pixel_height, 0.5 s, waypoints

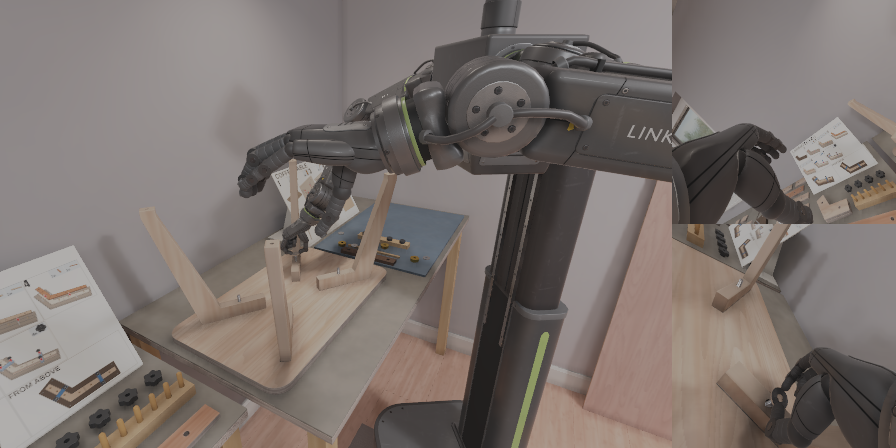R -135 528 1001, 0 100 0, -99 0 -17, 10, tips 14 21 91, 15 51 93, 5 37 57, -9 35 50, -18 34 46. L -48 125 344, -51 85 12, 83 52 -20, 67, tips 12 1 105, 17 -79 106, 3 -79 105, -11 -79 102, -23 -80 90. Base. Camera 605, 0 39 92, 100 1 0

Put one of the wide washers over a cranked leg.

R293255070500500500490t499502499i501495497m500500500r500500499l500501500 L289204480500500500501t500500500i500500500r500500500l500500500 B500500500
